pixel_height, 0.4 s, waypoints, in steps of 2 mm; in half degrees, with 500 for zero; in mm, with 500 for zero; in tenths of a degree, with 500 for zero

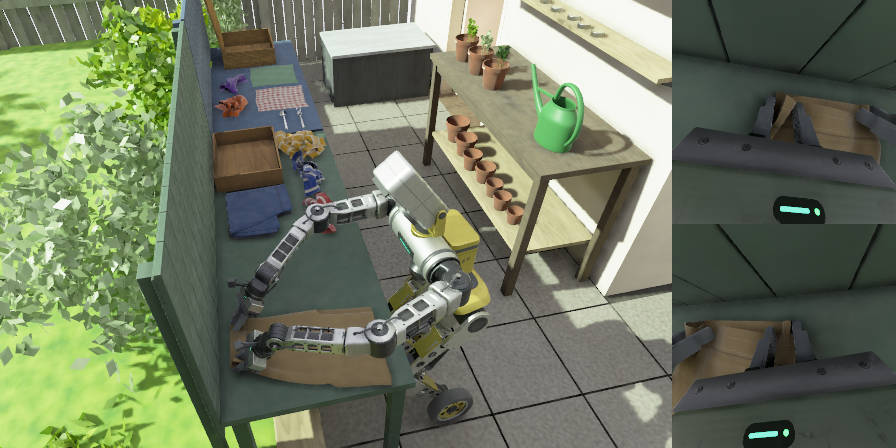R -369 1293 967, -55 74 -39, -42 16 89, 24. L -337 1293 821, -67 74 7, -5 -14 99, 26. Base. Camera 2112, -2 66 75, 100 3 0

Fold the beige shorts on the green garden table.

R235325407500500500489 L238361407500501499487 B500500500
